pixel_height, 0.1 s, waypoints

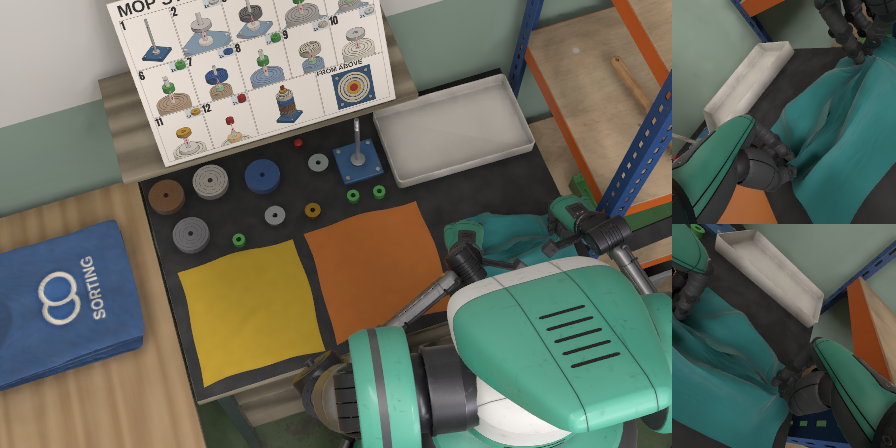R 384 1666 723, 0 100 0, -31 0 95, 0, tips 11 46 121, 22 51 126, 4 58 125, -13 48 122, -28 49 109. L 208 1692 687, 2 100 1, -13 1 -99, 1, tips 15 -35 125, 21 -52 126, 4 -50 126, -13 -49 122, -28 -52 109. Base. Camera 1709, -4 91 41, 100 4 0

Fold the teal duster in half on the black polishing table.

R555230043501500500501t508525486i496477489m500489495r500500500l500500500 L468255015501500500499t500494499i500505499m500503499r500502500l500503500 B499500500
